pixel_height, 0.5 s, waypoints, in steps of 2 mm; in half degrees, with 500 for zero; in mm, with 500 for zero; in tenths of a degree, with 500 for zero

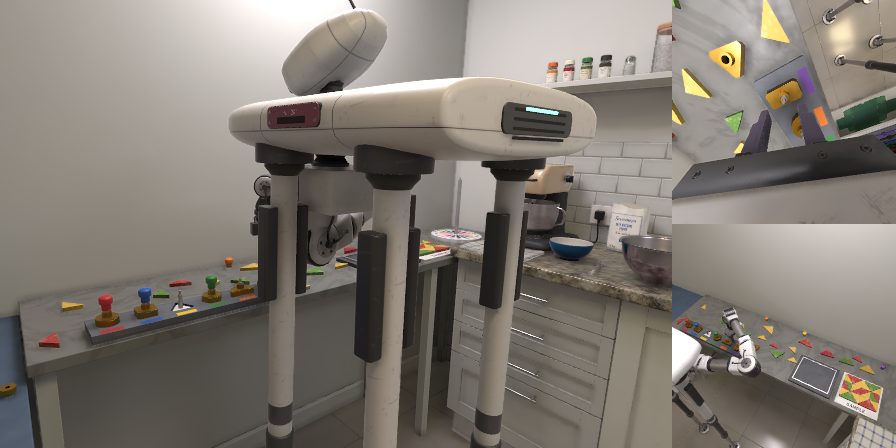R -207 344 1211, -1 100 0, 42 1 -91, 38. Base. Camera 1320, 0 19 98, 100 -2 0

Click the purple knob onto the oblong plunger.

R265255491500500500500 B500499500
